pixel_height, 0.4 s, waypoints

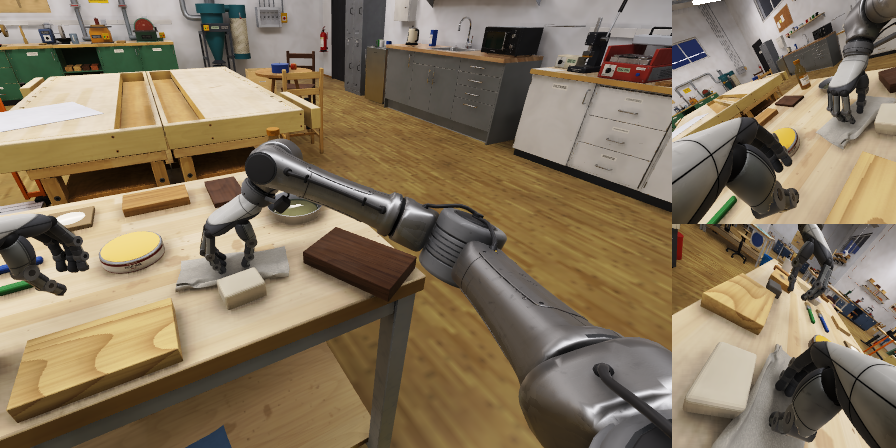R -207 431 548, -1 100 0, -98 -1 -22, 29, tips 15 28 134, 25 73 136, 7 73 135, -11 73 131. L -421 350 414, 17 97 15, 1 15 -99, 30, tips 15 -27 134, 25 -73 135, 7 -74 135, -11 -74 131. Camera 448, 0 52 85, 100 0 0

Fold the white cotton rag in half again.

R233264013500500500488t501506500i500491500m500493500r500495500 L067274097t500499499i500499500m500500500r500499500
